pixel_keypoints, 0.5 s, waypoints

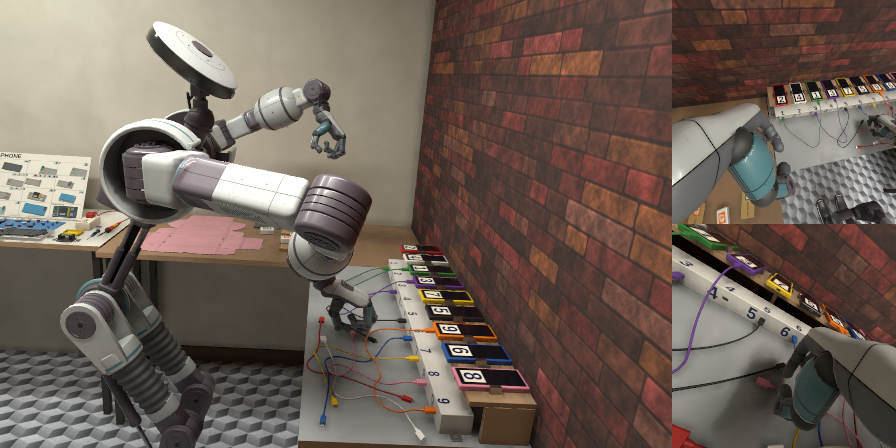R 50 298 1416, 4 96 28, 99 -1 -12, 4, tips 24 41 134, 26 75 136, 9 54 92. L -46 -246 1855, -38 89 -25, -88 -43 -21, 9, tips 24 -37 133, 26 -80 135, 9 -54 93. Base. Camera 707, 6 -96 -28

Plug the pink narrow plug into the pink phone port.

R516606510512665510523665509t500500500i500500500m500500500 L499355500484395501489399500t500500500i499499500m500500500 B500500500
